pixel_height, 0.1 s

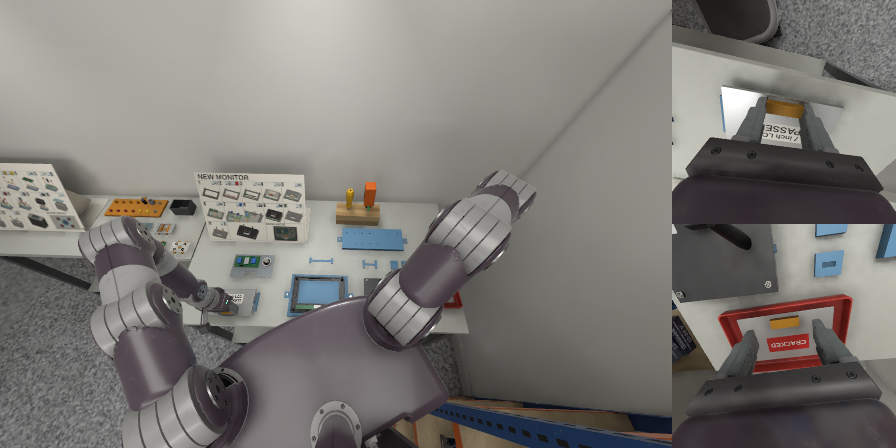R 355 859 331, 0 100 -1, -5 1 100, 76. L -389 899 219, 9 100 0, -100 9 2, 47. Base. Camera 926, 0 84 55, 100 0 0

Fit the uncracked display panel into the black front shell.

R427275080501485500500 L225308041500500505490 B500500500
